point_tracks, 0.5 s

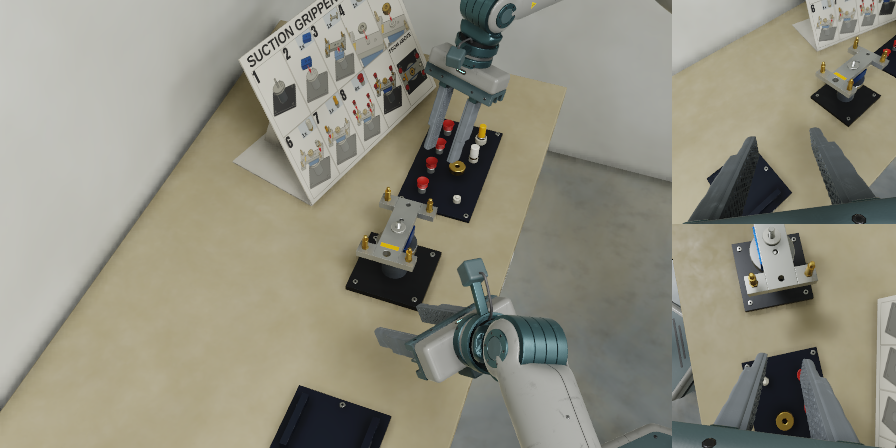R 182 -129 1529, -21 80 56, -75 -50 43, 38. L 91 133 1182, -42 0 91, 83 -42 38, 58. Base. Camera 2062, 1 -67 -75
0: (462.3, 84.3, 1.461)
1: (455.6, 154.9, 1.516)
2: (428.3, 139.2, 1.541)
10: (453.6, 334.5, 1.073)
11: (427.8, 310.9, 1.197)
12: (380.6, 338.0, 1.167)
base: (0.000, 0.000, 0.000)

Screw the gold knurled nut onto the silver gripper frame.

0: (466.6, 98.9, 1.558)
1: (474.4, 153.3, 1.640)
2: (443.5, 146.7, 1.652)
10: (453.7, 334.4, 1.073)
11: (428.0, 310.8, 1.197)
12: (380.8, 338.0, 1.167)
base: (0.000, 0.000, -0.001)
